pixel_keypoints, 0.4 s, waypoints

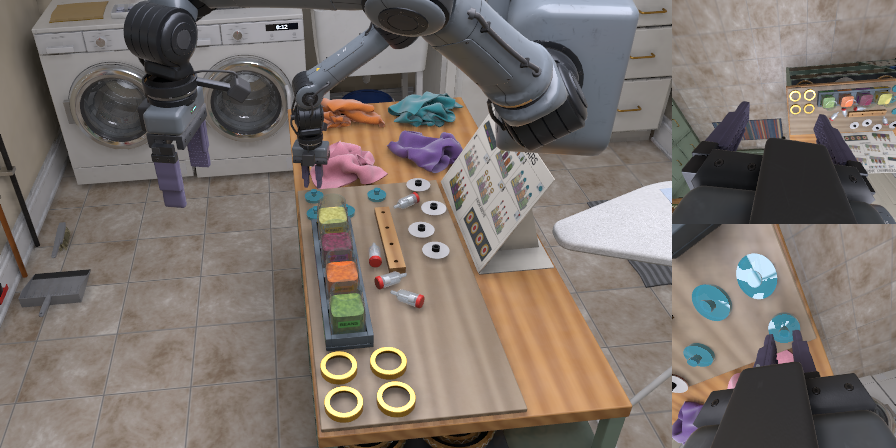R -64 -118 1935, 4 81 59, -99 -7 15, 25. L -208 -65 967, 3 81 59, 16 -59 79, 94. Base. Camera 1121, -3 -80 -59

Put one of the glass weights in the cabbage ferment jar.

R474380500484437501469435501 L338313500 B500500500
